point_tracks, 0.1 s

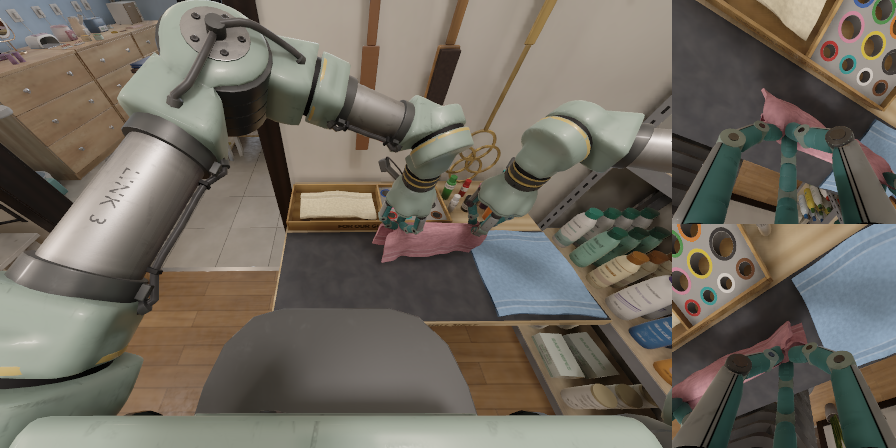R 329 1 525, 0 53 85, 50 73 -46, 5, tips 0 -7 147, 11 7 142, -9 8 147. L 147 2 524, 1 53 85, 49 -74 46, 2, tips 0 10 143, 7 -6 142, -7 3 140. Base. Head 0 49. Camera 541, 0 -66 -75
0: (509.3, 189.7, 0.423)
1: (471.3, 219.6, 0.531)
2: (479.9, 227.5, 0.519)
3: (0.000, -0.007, 0.147)
4: (0.011, 0.007, 0.142)
5: (-0.009, 0.008, 0.147)
10: (412.6, 190.3, 0.422)
11: (399.5, 220.3, 0.529)
12: (396.0, 227.2, 0.519)
13: (0.000, 0.010, 0.143)
14: (0.007, -0.006, 0.142)
15: (-0.007, 0.003, 0.140)
base: (0.000, 0.000, 0.000)
head: (0.000, 0.849)

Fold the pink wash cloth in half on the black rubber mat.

0: (508.3, 187.3, 0.425)
1: (466.9, 213.3, 0.538)
2: (483.2, 228.5, 0.516)
3: (0.000, 0.023, 0.126)
4: (-0.014, -0.008, 0.122)
5: (0.025, -0.014, 0.115)
10: (411.9, 187.2, 0.424)
11: (400.0, 214.8, 0.535)
12: (394.1, 226.7, 0.518)
13: (0.000, -0.010, 0.130)
14: (-0.018, 0.011, 0.121)
15: (0.017, 0.010, 0.122)
